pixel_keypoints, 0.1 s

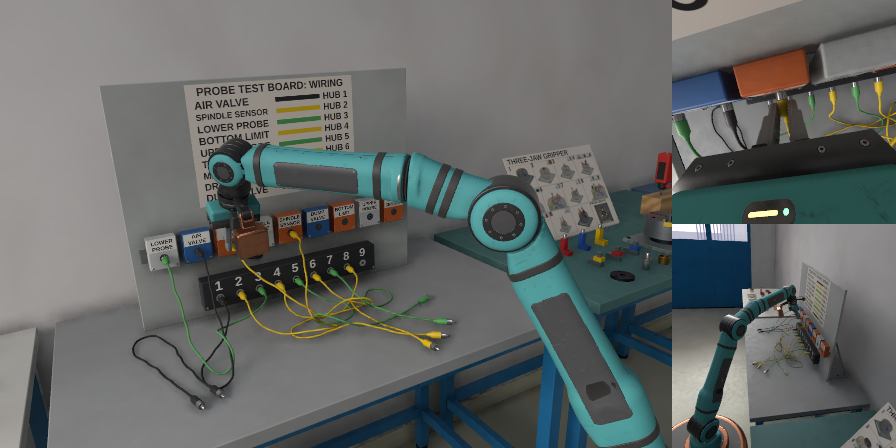R -242 48 1181, -12 79 60, 89 -18 42, 13. Base. Camera 582, -5 -95 -30

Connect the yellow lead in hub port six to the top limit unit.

R397467501387532497408526504 B500500500
